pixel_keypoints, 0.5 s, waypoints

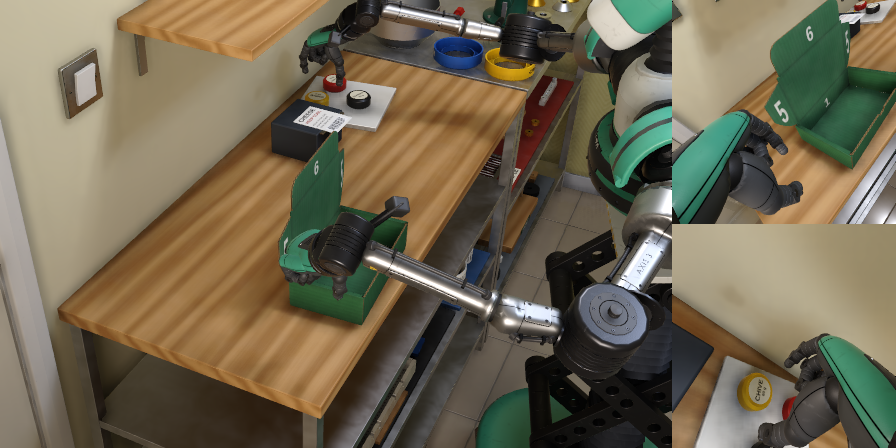R -31 -333 2023, 0 71 70, -85 -37 37, 50, tips 15 2 124, 15 91 125, 6 43 74, -10 40 66, -21 39 60. L -14 86 1356, 14 64 75, 63 53 -57, 22, tips 15 -21 124, 15 -73 125, 7 -43 74, -10 -40 66, -22 -39 60. Base. Camera 1863, 2 -81 -59

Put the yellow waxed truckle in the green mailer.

R482224514496299513468283514t500500500i500500500m500500500r500500499l500500500 L477509500497596501482574499t500499500i500499500m500500500r500500499l500500500 B500500500
